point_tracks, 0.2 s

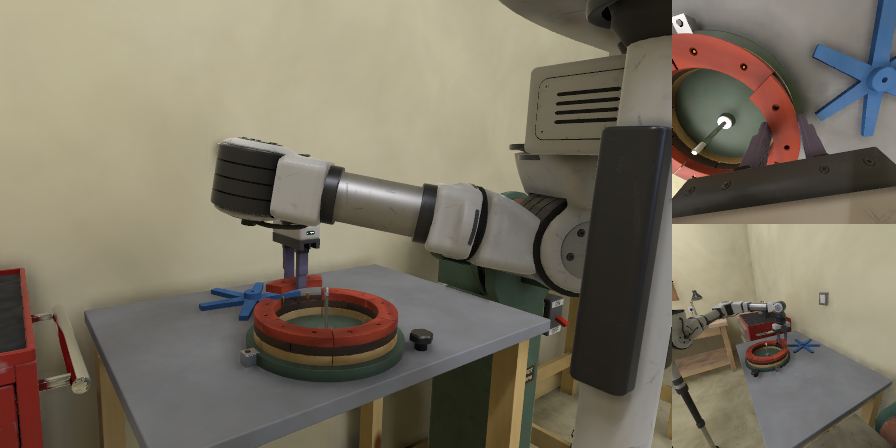R -85 114 917, -3 99 15, -59 -14 80, 37. Base. Camera 351, 3 -99 -15
0: (294.6, 221.0, 0.898)
1: (301.3, 281.7, 0.894)
2: (287.0, 275.1, 0.939)
base: (0.000, 0.000, 0.000)

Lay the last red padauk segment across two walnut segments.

0: (294.3, 221.9, 0.899)
1: (296.2, 280.4, 0.910)
2: (291.2, 278.0, 0.926)
